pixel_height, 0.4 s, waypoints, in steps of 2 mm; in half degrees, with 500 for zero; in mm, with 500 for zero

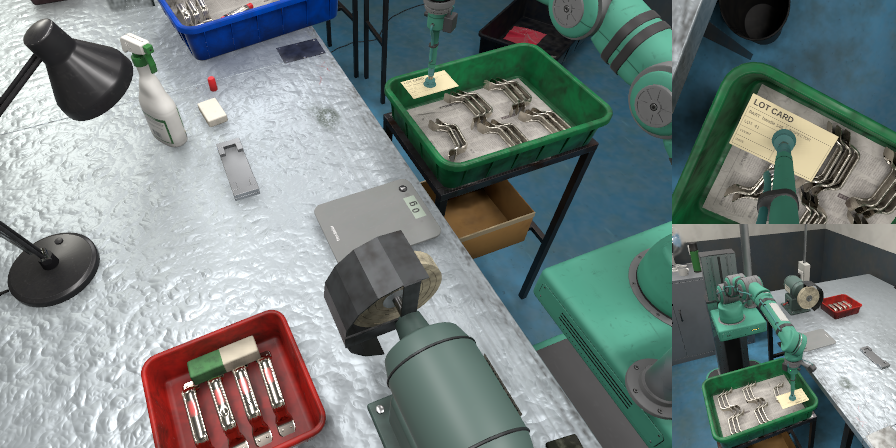R 205 796 1103, 0 100 0, 53 0 85, 0. Camera 1661, -4 77 63, 100 5 0

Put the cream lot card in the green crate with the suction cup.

R426107397501500500500
